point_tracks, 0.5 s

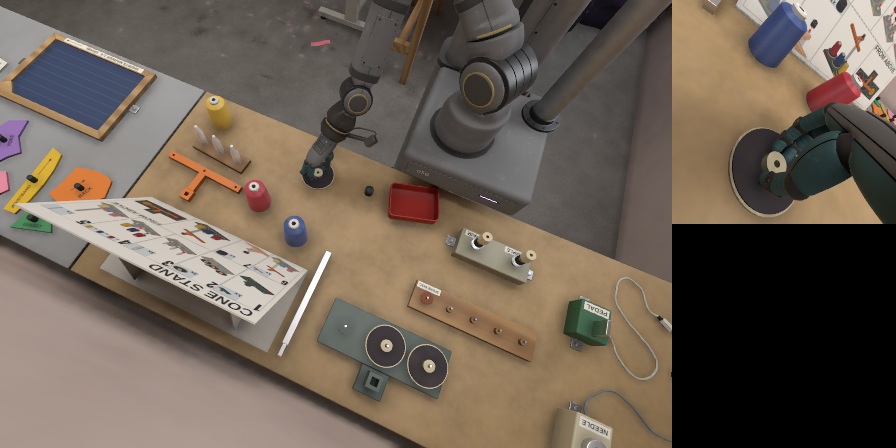R -43 -131 845, -5 35 93, -78 57 -26, 21, tips 13 23 105, 18 57 105, 3 57 105. Base. Camera 761, 5 -36 -93
0: (317.9, 143.7, 0.733)
1: (324.3, 166.7, 0.850)
2: (311.1, 175.4, 0.840)
3: (0.013, 0.023, 0.105)
4: (0.018, 0.057, 0.105)
5: (0.003, 0.057, 0.105)
base: (0.000, 0.000, 0.000)

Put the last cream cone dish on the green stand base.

0: (317.3, 144.0, 0.705)
1: (320.9, 169.7, 0.821)
2: (313.5, 175.0, 0.814)
3: (0.013, 0.031, 0.102)
4: (0.017, 0.051, 0.104)
5: (0.004, 0.054, 0.104)
